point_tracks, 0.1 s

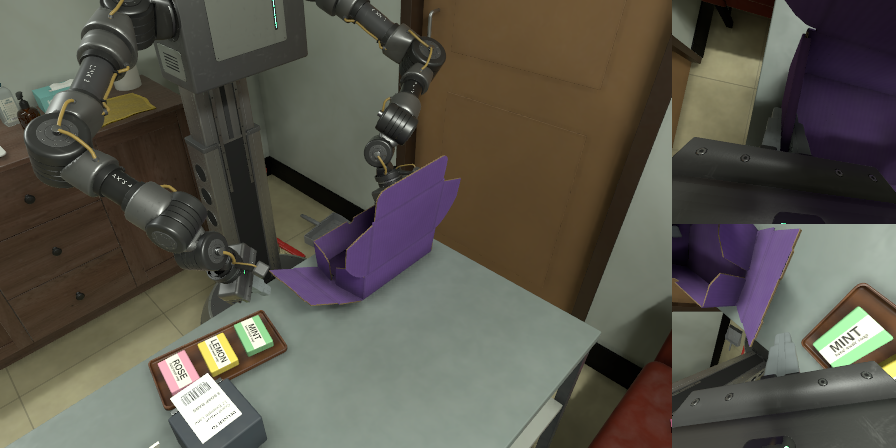R -155 141 1056, 43 44 79, -4 88 -47, 0. L 183 5 1276, 36 90 25, -74 44 -51, 9. Base. Camera 1609, -5 -79 -61
0: (229.5, 268.0, 0.962)
1: (263.4, 284.3, 1.061)
2: (262.4, 293.1, 1.051)
10: (390.4, 182.4, 1.246)
11: (402.0, 227.4, 1.269)
12: (409.5, 222.5, 1.283)
base: (0.000, 0.000, 0.000)

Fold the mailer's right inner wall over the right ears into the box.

0: (234.1, 274.3, 0.978)
1: (269.1, 287.9, 1.077)
2: (267.2, 296.8, 1.069)
10: (390.8, 183.8, 1.248)
11: (402.8, 228.5, 1.272)
12: (409.4, 224.0, 1.285)
